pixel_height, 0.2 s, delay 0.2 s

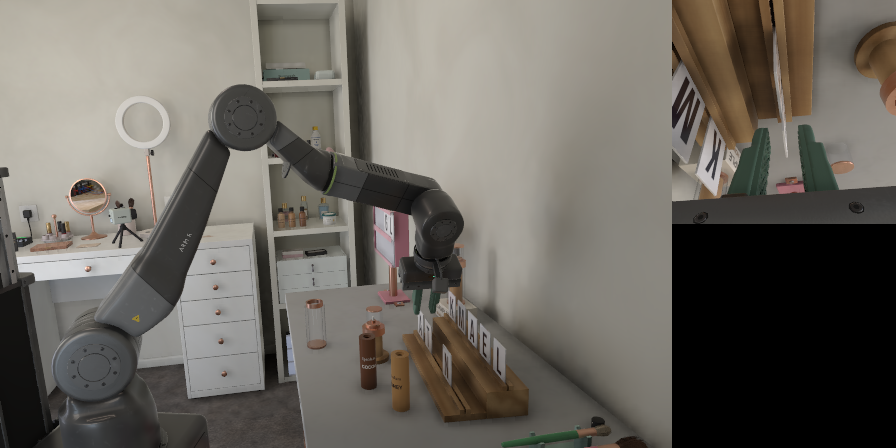R 163 358 937, -4 89 45, -100 0 -7, 22. Base. Camera 457, -1 19 98, 100 5 0

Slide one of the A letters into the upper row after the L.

R422316073 B500500500
